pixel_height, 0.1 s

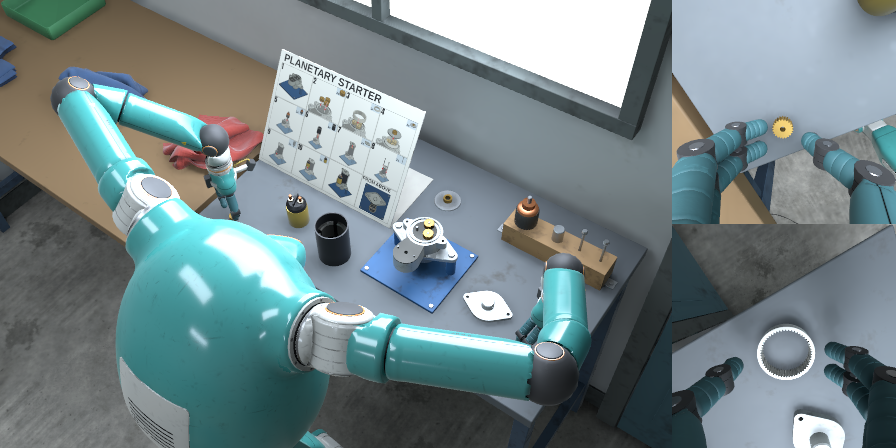R 325 1419 819, -1 100 -1, -90 -1 -43, 78, tips 0 -48 146, 12 46 147, -12 47 147. L -366 1424 1220, -1 100 1, 41 1 -91, 32, tips 0 25 146, 12 -24 146, -12 -24 146. Base. Camera 1465, -6 78 63, 100 8 0

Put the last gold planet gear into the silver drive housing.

R545338047500500500501t500500500i500500500m500500500 L232212025500506500500t500500501i500500501m500500501 B500500500
